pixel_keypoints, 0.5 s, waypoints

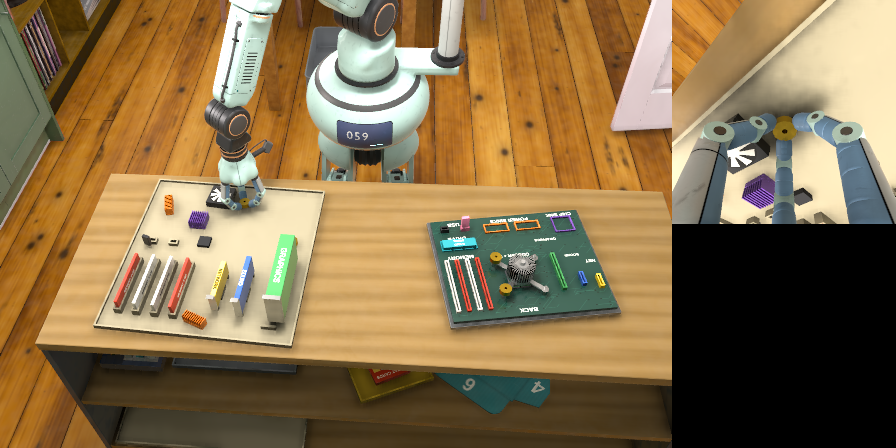R -219 -55 1623, 4 68 74, 23 71 -66, 20, tips 0 -18 146, 16 9 146, -15 9 146. Base. Camera 1176, -4 -67 -74

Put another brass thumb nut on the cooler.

R402399488409450486410461492t500507497i492496496m506496497
